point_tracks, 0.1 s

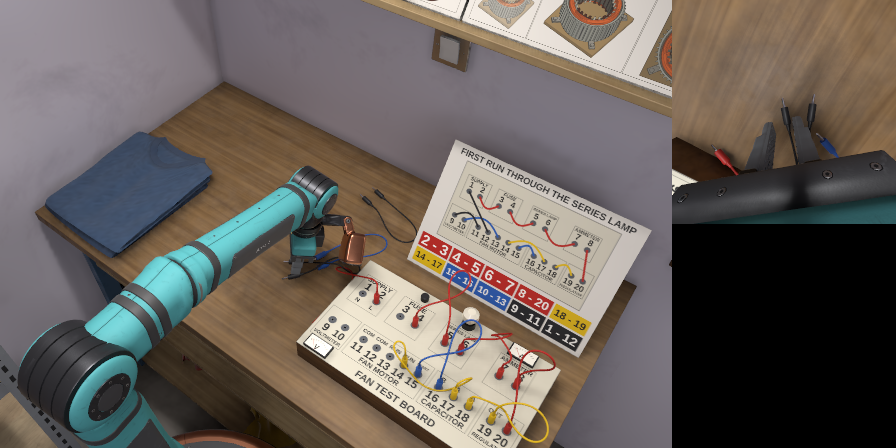R -89 86 1382, -19 66 73, -9 -75 66, 24. Camera 1153, -1 -66 -75
0: (302.8, 226.5, 1.294)
1: (295.1, 270.2, 1.367)
2: (294.1, 254.5, 1.396)

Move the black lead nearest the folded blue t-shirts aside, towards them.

0: (303.0, 227.8, 1.298)
1: (295.2, 271.3, 1.371)
2: (294.3, 255.7, 1.400)
